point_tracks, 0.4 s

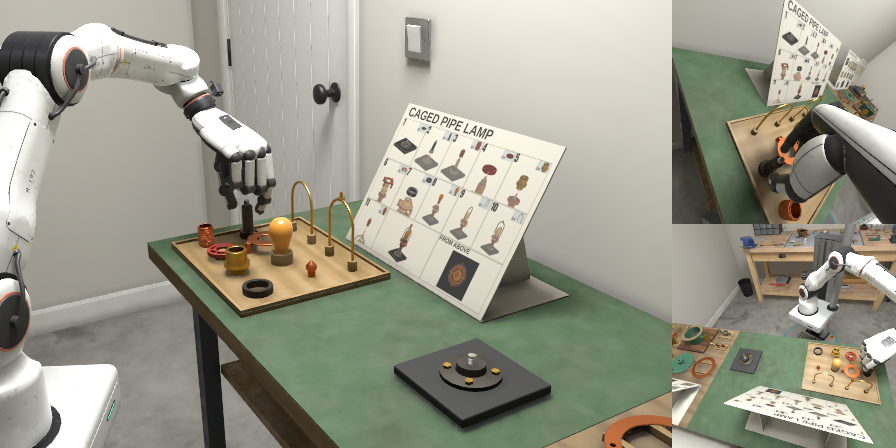R -181 -44 1484, 0 94 34, 90 15 -42, 25, tips 22 34 177, 21 99 178, 9 62 106, -14 57 94, -30 56 85. Camera 554, -1 -94 -35
0: (242.0, 142.8, 1.442)
1: (235.4, 199.7, 1.493)
2: (254.3, 202.8, 1.474)
3: (0.022, 0.034, 0.177)
4: (0.021, 0.099, 0.178)
5: (0.009, 0.062, 0.106)
6: (-0.014, 0.057, 0.094)
7: (-0.030, 0.056, 0.085)

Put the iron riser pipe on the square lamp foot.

0: (242.6, 150.5, 1.448)
1: (236.2, 206.9, 1.500)
2: (254.9, 210.0, 1.481)
7: (-0.030, 0.055, 0.085)
